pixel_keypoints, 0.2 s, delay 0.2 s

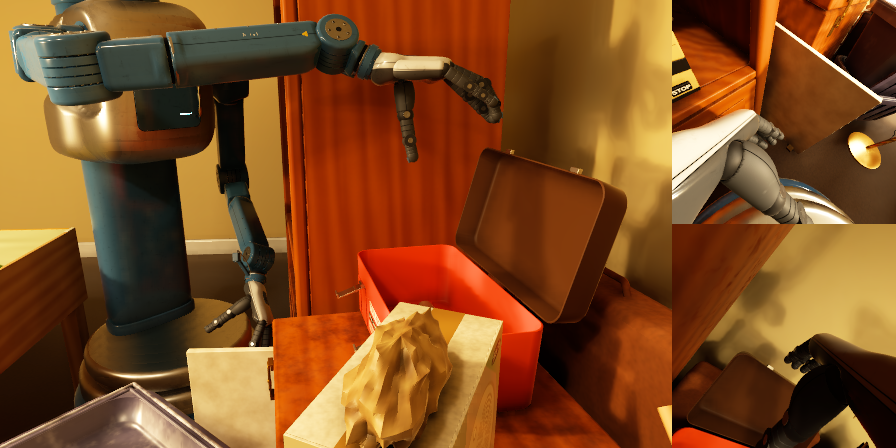R 219 -173 948, 46 88 14, 89 -44 -13, 136, tips 21 -16 175, 30 149 177, 6 149 178, -18 149 173, -40 147 146. L -304 345 1409, -63 76 -18, -75 -53 39, 136, tips 22 15 175, 30 -149 177, 6 -149 178, -18 -150 173, -40 -147 146. Camera 1071, -3 -96 -28

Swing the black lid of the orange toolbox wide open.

R584279500574391500645339502t500500500i500499500m500500500r500500500l500500500 L421629500
